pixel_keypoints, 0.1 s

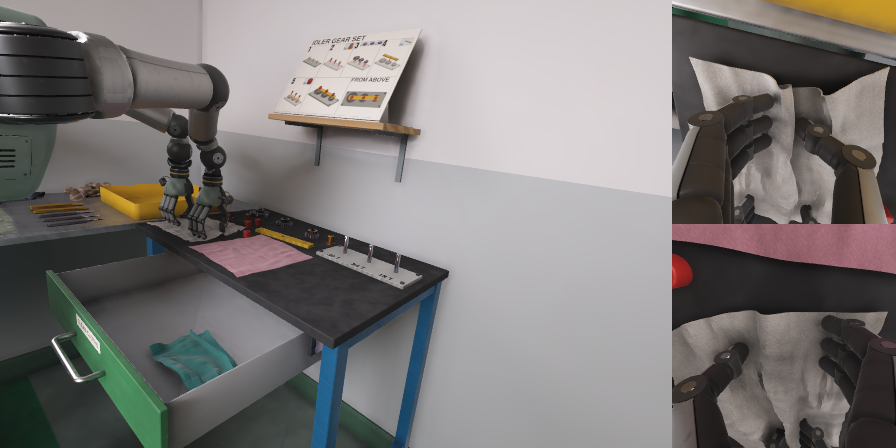R -400 20 1109, -11 96 24, -52 15 -84, 71, tips 0 -45 145, 23 44 146, 0 44 146, -23 43 146. L -538 -16 1187, -12 96 25, 53 -15 83, 20, tips 0 19 144, 23 -18 146, 0 -19 146, -23 -19 146. Base. Camera 1153, 11 -96 -25

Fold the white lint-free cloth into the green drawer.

R376455501387507500363513500t500500500i500501500m500500500r500500500 L344441500347491496339494503t500495498i500503499m500503499r500503499 B500500500
